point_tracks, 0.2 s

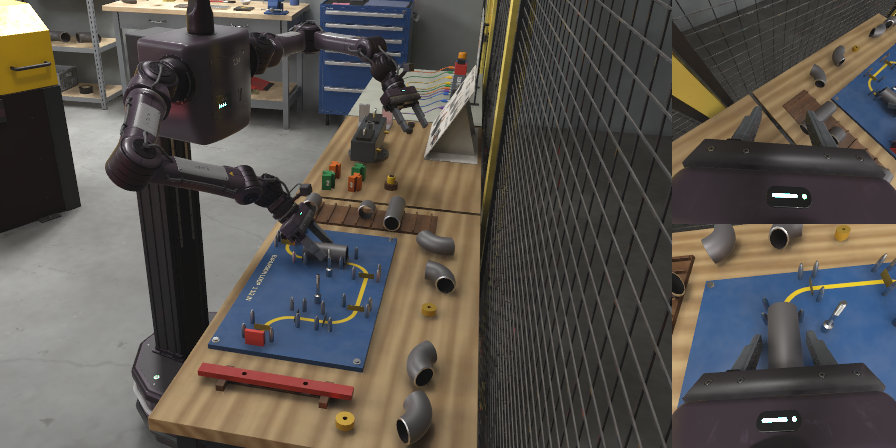R -30 62 1608, 70 69 18, -21 43 -88, 63. L 232 -291 1871, 41 87 -26, -82 24 -51, 63. Base. Camera 818, 2 -89 -45
0: (289.8, 214.3, 1.587)
1: (327.0, 239.8, 1.645)
2: (319.6, 255.1, 1.572)
10: (395.7, 91.0, 1.902)
11: (402.7, 126.5, 1.850)
12: (424.2, 122.1, 1.892)
base: (0.000, 0.000, 0.000)

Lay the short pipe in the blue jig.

0: (289.5, 201.4, 1.573)
1: (326.8, 227.3, 1.633)
2: (320.0, 242.2, 1.560)
10: (395.6, 90.9, 1.902)
11: (402.6, 126.4, 1.849)
12: (424.1, 121.9, 1.892)
